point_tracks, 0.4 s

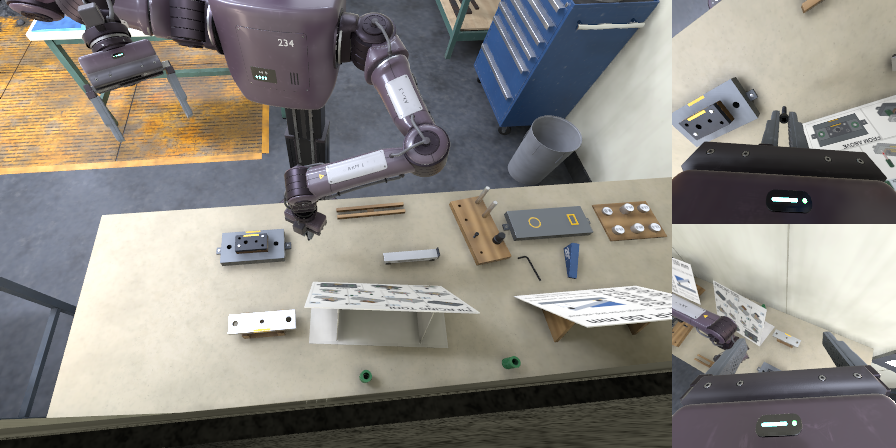R -321 -180 597, 38 88 27, -82 46 -34, 110. L -86 29 1032, -1 47 88, 89 40 -21, 12. Base. Camera 1922, 2 -48 -88
0: (114.8, 51.3, 0.564)
1: (188.5, 108.2, 0.618)
2: (114.4, 134.5, 0.575)
10: (304.0, 212.8, 0.927)
11: (311.4, 234.6, 1.029)
12: (302.2, 230.4, 1.036)
base: (0.000, 0.000, 0.000)

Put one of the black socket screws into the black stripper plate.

0: (114.2, 51.2, 0.564)
1: (188.0, 108.1, 0.619)
2: (113.9, 134.5, 0.575)
10: (267.2, 213.8, 0.933)
11: (276.4, 234.6, 1.036)
12: (270.7, 232.0, 1.040)
